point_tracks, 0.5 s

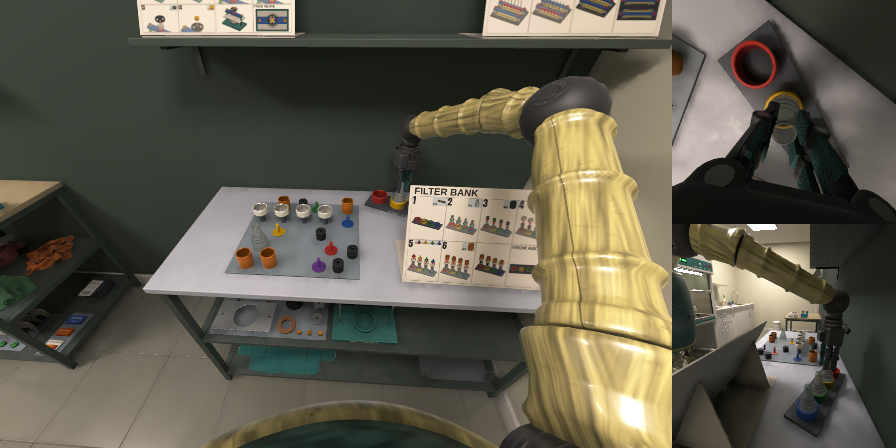R 267 -158 1012, 0 77 64, 97 -14 17, 23. Base. Head -13 40. Camera 645, 0 -76 -64
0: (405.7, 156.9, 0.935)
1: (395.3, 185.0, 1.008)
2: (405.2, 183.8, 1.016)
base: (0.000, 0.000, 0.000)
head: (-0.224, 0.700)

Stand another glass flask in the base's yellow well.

0: (405.2, 159.7, 0.942)
1: (395.7, 187.3, 1.016)
2: (404.0, 186.2, 1.022)
